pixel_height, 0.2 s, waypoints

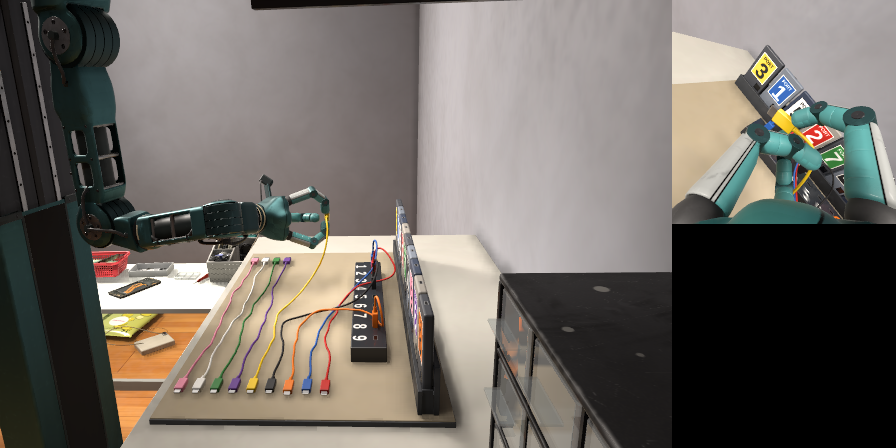R -26 287 1061, 92 11 38, 40 -22 -89, 27, tips 0 30 106, 16 9 136, -15 9 136. Base. Camera 436, -1 27 96, 100 3 0

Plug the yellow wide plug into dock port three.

R333216153481502478485t500499501i476486478m523487478 B500500500
